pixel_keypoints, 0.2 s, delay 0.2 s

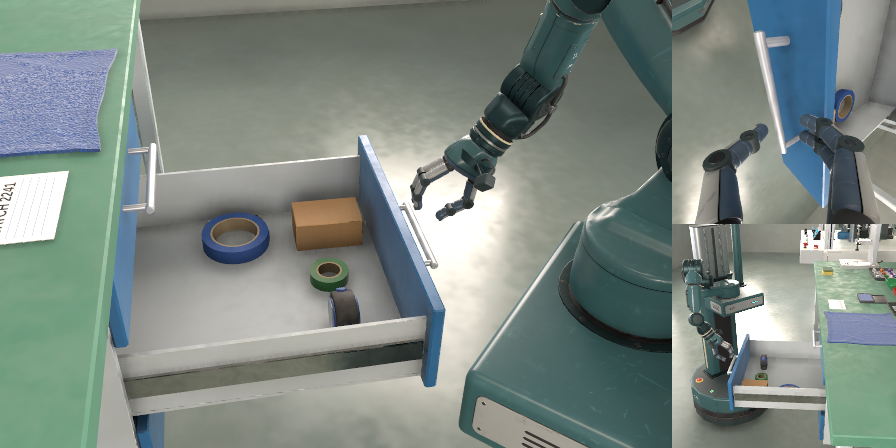R 146 -28 1103, -57 70 43, -82 -43 -38, 31, tips 0 -23 122, 10 22 123, -10 22 123. Camera 751, 0 -81 -59

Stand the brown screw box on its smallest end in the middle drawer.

R625344470614462479552413487t500472500i500528500m500528500
